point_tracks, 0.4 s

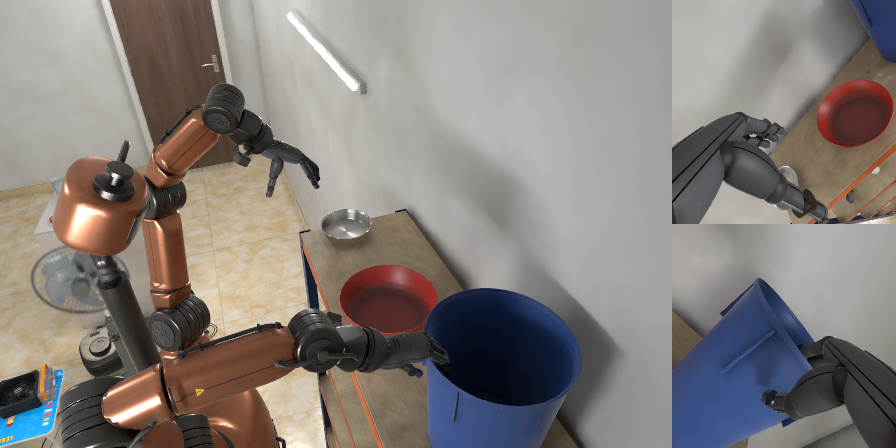R 145 234 800, 45 68 58, 87 -47 -14, 19, tips 13 26 104, 18 62 105, 3 54 105, -11 60 103. L -90 -74 1026, 6 81 59, -96 21 -19, 81, tips 13 10 103, 18 -89 104, 3 -89 105, -11 -90 102. Camera 2393, -6 -81 -59
0: (396.2, 326.1, 0.731)
1: (413.5, 372.6, 0.803)
2: (435.2, 362.3, 0.798)
3: (0.013, 0.026, 0.104)
4: (0.018, 0.062, 0.105)
5: (0.003, 0.054, 0.105)
6: (-0.011, 0.060, 0.103)
10: (285.0, 134.5, 0.955)
11: (267.9, 191.9, 1.016)
12: (315.1, 182.5, 1.035)
13: (0.013, 0.010, 0.103)
14: (0.018, -0.089, 0.104)
15: (0.003, -0.089, 0.105)
16: (-0.011, -0.090, 0.102)

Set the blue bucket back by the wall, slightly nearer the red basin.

0: (396.0, 326.1, 0.731)
1: (414.8, 371.9, 0.803)
2: (433.5, 363.0, 0.798)
3: (0.013, 0.033, 0.104)
5: (0.003, 0.055, 0.105)
6: (-0.010, 0.060, 0.102)
10: (284.8, 134.4, 0.955)
11: (267.7, 191.9, 1.016)
12: (315.0, 182.5, 1.035)
